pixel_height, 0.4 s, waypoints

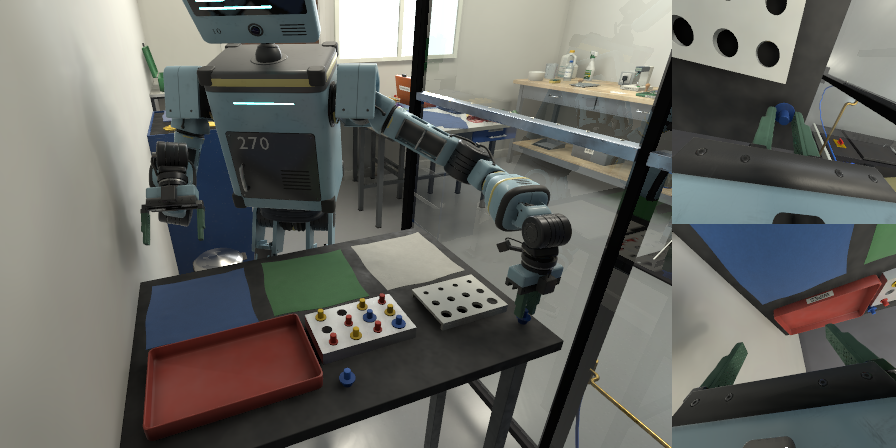R -387 435 808, 11 75 -66, 98 1 17, 110. L 429 594 723, -1 100 0, 93 0 36, 24. Base. Camera 629, -1 45 89, 100 2 0

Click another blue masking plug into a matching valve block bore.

R173236194 L524310031500500500500
